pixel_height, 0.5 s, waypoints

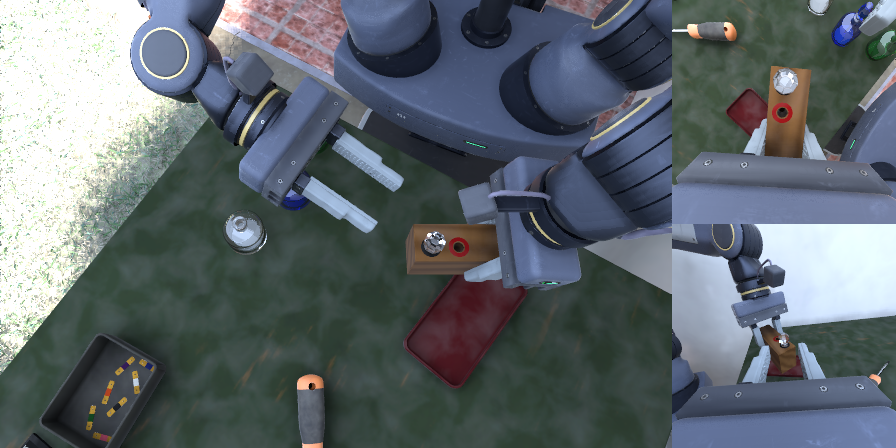R 40 418 172, 82 25 -51, -53 1 -85, 40. L 154 494 142, -26 96 0, 0 0 100, 40. Camera 636, 0 94 33, 100 0 0

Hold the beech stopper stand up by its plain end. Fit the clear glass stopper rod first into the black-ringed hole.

R333167235500500500500 L475251142500500500460
